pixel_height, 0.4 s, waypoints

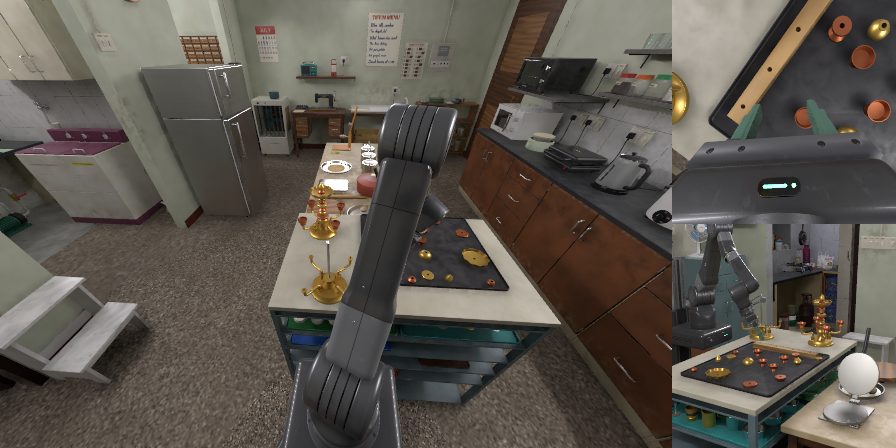R 226 587 631, -27 90 34, 79 1 62, 65. Base. Camera 679, 0 61 79, 100 0 0

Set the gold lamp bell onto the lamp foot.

R432245070525504519500 B500500500
